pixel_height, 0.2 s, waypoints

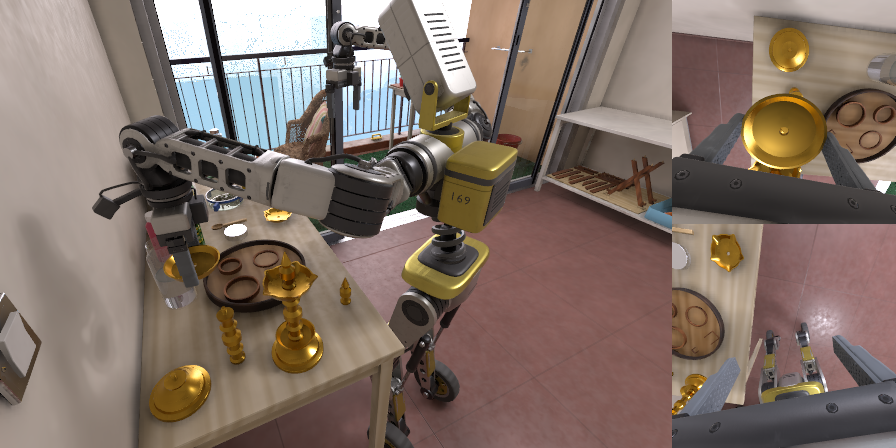R 20 272 1088, 0 100 0, 66 0 75, 110. L -255 358 449, 0 100 0, -30 0 95, 90. Base. Camera 689, -1 54 84, 100 2 0

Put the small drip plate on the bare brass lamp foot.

L177279298500506500490 B500500500
